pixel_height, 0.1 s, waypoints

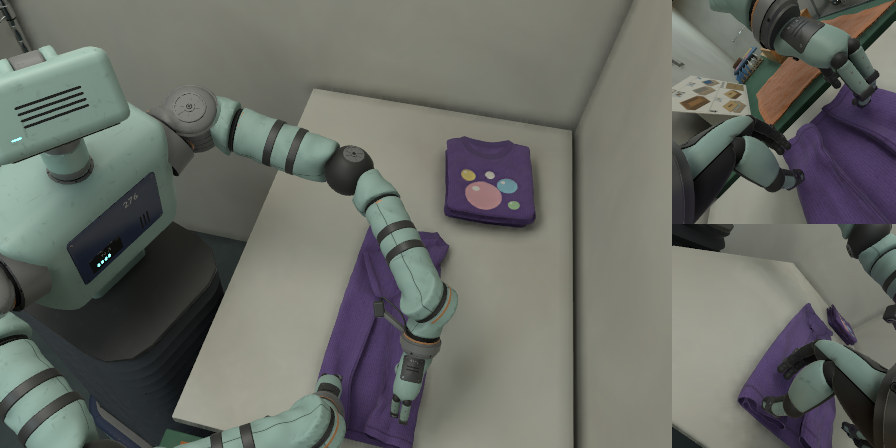R -15 980 365, 0 100 0, 28 0 96, 36, tips 13 15 105, 17 64 105, 4 64 106. L 113 959 369, -1 100 0, 22 0 98, 31, tips 13 -19 104, 17 -62 105, 4 -64 105. Base. Camera 1018, 0 79 62, 100 0 0

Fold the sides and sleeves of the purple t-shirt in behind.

R325406037500501500501t500500500i500500500m500501500 L398406054500500499505t500504500i500498500m500501500 B500500500
